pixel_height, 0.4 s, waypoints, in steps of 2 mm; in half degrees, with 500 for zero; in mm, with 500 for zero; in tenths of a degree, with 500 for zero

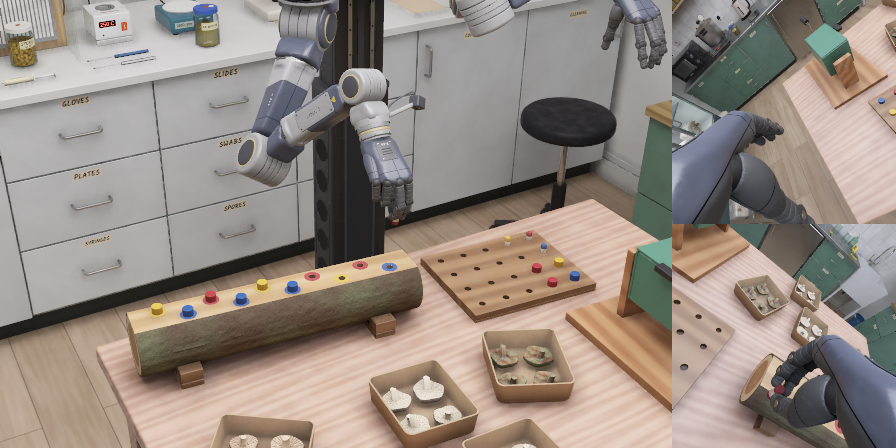R 105 874 1534, 0 100 0, 39 0 -92, 4, tips 15 37 124, 24 58 125, 6 54 125, -10 42 58, -21 41 52. L 582 679 1829, 0 100 0, -47 0 88, 96, tips 15 12 123, 21 -106 124, 4 -106 125, -13 -107 122, -28 -104 102. Base. Camera 1915, 0 51 86, 100 1 0

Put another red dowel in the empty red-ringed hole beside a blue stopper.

R328232523500527501496t501506498i499495499m500499499r499500501l500500500 L625052618 B500500500
